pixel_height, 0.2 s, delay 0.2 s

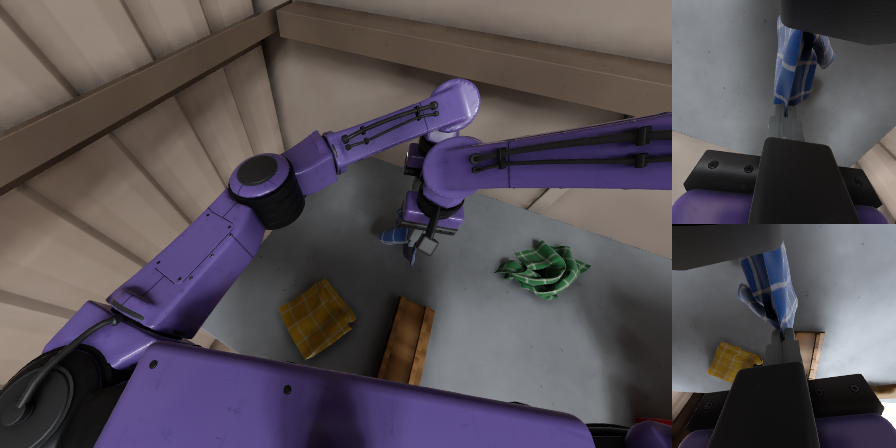R 167 436 255, 1 100 3, 98 0 -21, 4. L 193 436 376, -1 100 -8, -98 0 22, 3. Base. Head 9 56. Camera 600, 0 83 56, 100 0 0

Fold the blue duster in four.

R397234168 L401191167500500500501 B500500500 E500499
